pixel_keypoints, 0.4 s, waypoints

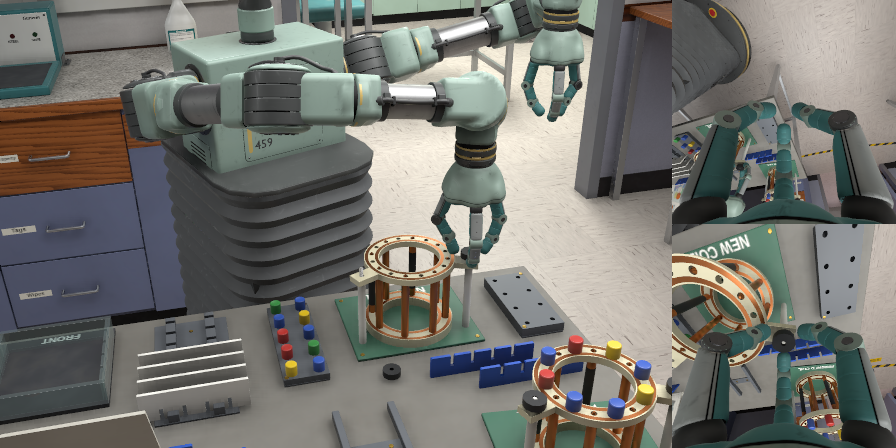R 208 40 1155, 4 89 46, 85 22 -48, 36, tips 0 -26 147, 23 13 146, -23 13 147. L 391 -207 1354, 3 89 46, 91 -22 35, 22, tips 0 19 147, 16 -10 146, -16 -9 147. Base. Camera 730, -3 -88 -47

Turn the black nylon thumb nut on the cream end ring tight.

R636432501616531499647542502t500504500i497498500m504498500 L719231500720326499704332501i500500500m501500500 B500500500
